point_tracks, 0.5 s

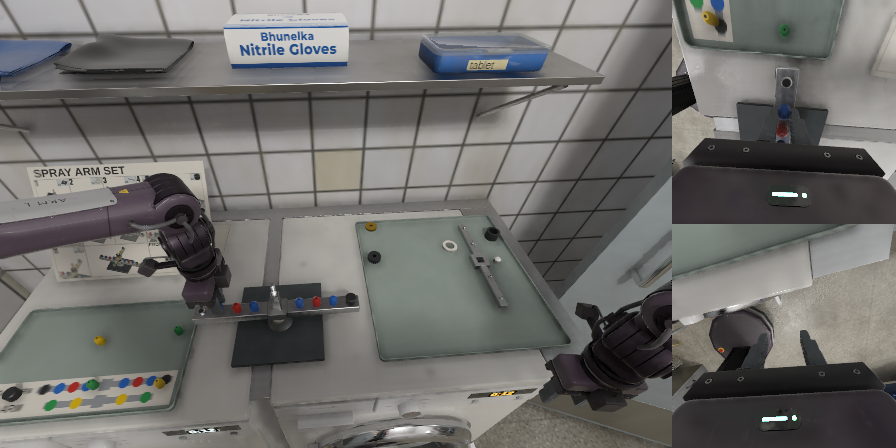R 404 308 544, 0 72 69, 100 5 -5, 46. L -255 173 658, 0 73 69, -8 -69 72, 17. Base. Camera 677, 0 -73 -69
0: (602.1, 369.1, 0.461)
1: (542.4, 394.2, 0.546)
2: (580.4, 396.9, 0.542)
10: (200.4, 268.3, 0.576)
11: (218.8, 295.7, 0.671)
12: (215.3, 310.5, 0.645)
base: (0.000, 0.000, 0.000)

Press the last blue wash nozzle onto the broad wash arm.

0: (602.3, 369.4, 0.461)
1: (542.6, 394.4, 0.545)
2: (580.5, 397.1, 0.542)
10: (198.3, 273.8, 0.586)
11: (218.7, 303.1, 0.676)
12: (216.9, 311.2, 0.661)
